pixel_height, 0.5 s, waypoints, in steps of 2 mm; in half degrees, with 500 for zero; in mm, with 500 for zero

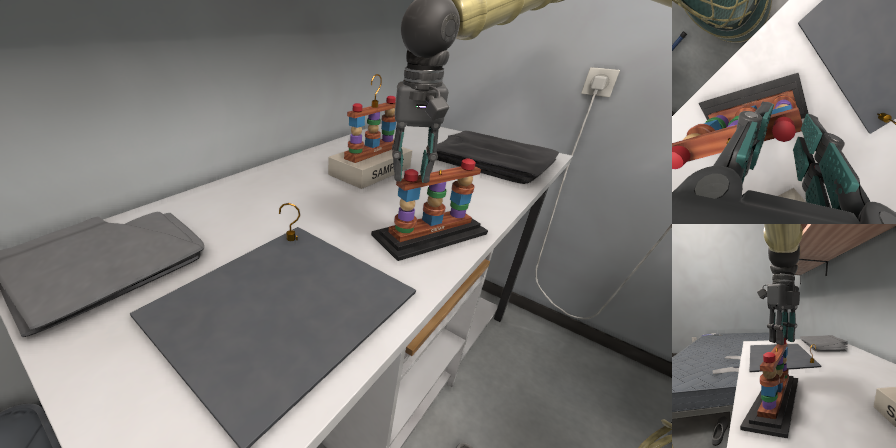R 145 256 629, 1 100 0, -99 1 13, 37. Camera 1204, 1 52 86, 100 -1 0

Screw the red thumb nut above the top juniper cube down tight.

R411167474500500500476
